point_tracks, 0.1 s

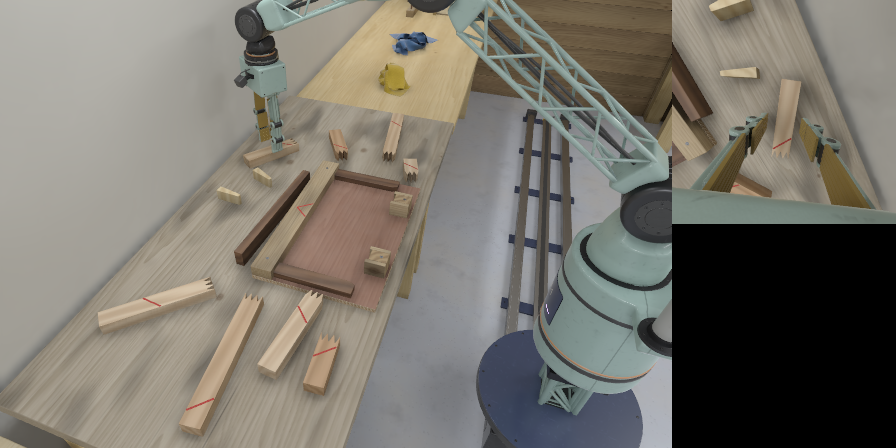R -196 -255 1383, 0 75 66, -57 -54 62, 65. Base. Camera 786, 0 -75 -66
0: (265.2, 100.4, 1.303)
1: (276.3, 143.7, 1.356)
2: (262.6, 131.7, 1.409)
base: (0.000, 0.000, 0.000)

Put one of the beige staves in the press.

0: (265.0, 106.7, 1.317)
1: (275.9, 149.4, 1.370)
2: (262.3, 137.3, 1.423)
